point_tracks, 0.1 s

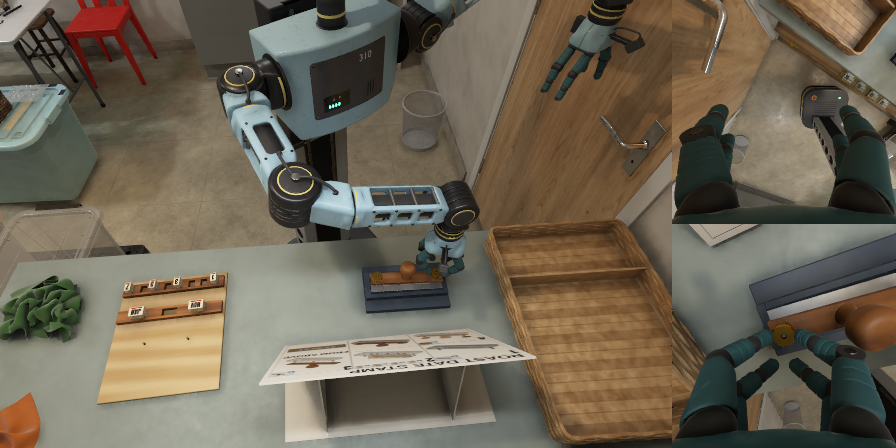R 238 95 901, 5 60 80, -97 -16 18, 20, tips 18 -18 131, 19 18 131, -19 13 129, -19 -14 129. L 530 -322 862, 4 60 80, -84 46 -30, 112, tips 19 66 131, 19 -66 131, -19 -66 131, -19 66 131. Base. Camera 863, -5 -60 -80
0: (446.2, 234.0, 0.805)
1: (445.6, 265.1, 0.897)
2: (428.0, 262.0, 0.904)
3: (0.018, -0.018, 0.131)
4: (0.019, 0.018, 0.131)
5: (-0.019, 0.013, 0.129)
6: (-0.019, -0.014, 0.129)
10: (598.5, 24.9, 0.767)
11: (552.1, 89.6, 0.842)
12: (590.3, 69.2, 0.882)
13: (0.019, 0.066, 0.131)
14: (0.019, -0.066, 0.131)
15: (-0.019, -0.066, 0.131)
16: (-0.019, 0.066, 0.131)
base: (0.000, 0.000, 0.000)

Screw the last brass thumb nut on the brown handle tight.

0: (451.5, 236.0, 0.801)
1: (445.7, 269.2, 0.890)
2: (437.4, 262.0, 0.903)
3: (0.019, -0.010, 0.128)
4: (0.019, 0.006, 0.126)
5: (-0.019, 0.007, 0.127)
6: (-0.019, -0.007, 0.127)
10: (598.3, 24.8, 0.767)
11: (552.0, 89.6, 0.842)
12: (590.2, 69.1, 0.882)
